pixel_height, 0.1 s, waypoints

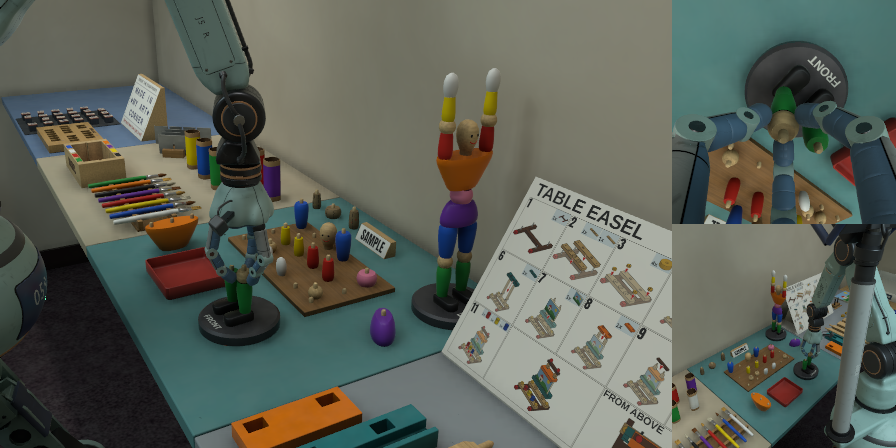R -132 487 930, -1 100 0, -73 0 69, 22, tips 0 -20 147, 16 9 147, -17 9 147. Base. Camera 593, 1 40 92, 100 -2 0

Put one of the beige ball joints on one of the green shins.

R243271106499500500511t500494500i506504500m495503500 B500501500
